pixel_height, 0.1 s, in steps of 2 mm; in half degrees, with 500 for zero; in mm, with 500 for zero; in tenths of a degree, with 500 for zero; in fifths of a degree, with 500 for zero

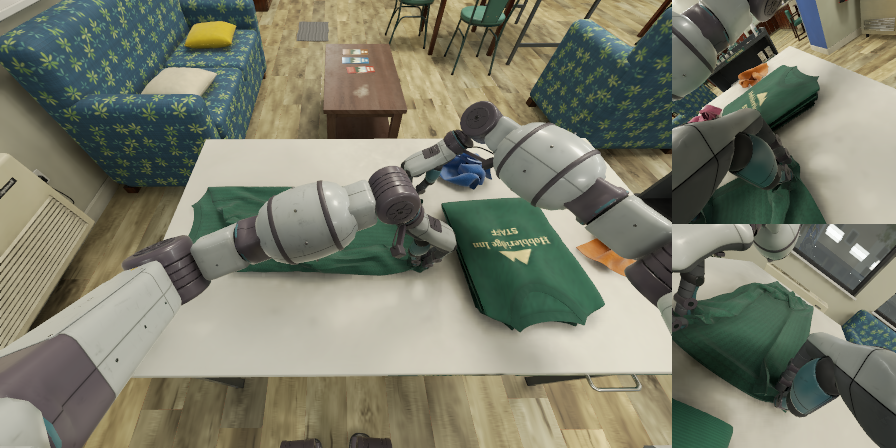R 225 598 534, -5 100 0, -100 -5 -4, 0, tips 22 44 154, 29 65 155, 5 64 155. L 214 598 309, -3 100 0, -100 -3 -4, 0, tips 21 -48 154, 30 -66 156, 6 -64 154. Base. Head 0 55. Camera 1422, 0 82 57, 100 0 0

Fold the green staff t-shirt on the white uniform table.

R408190415500501499499t502521493i500487495m501492497 L419258415500500498500t502480493i499516494m500504498 B500500500 E500499
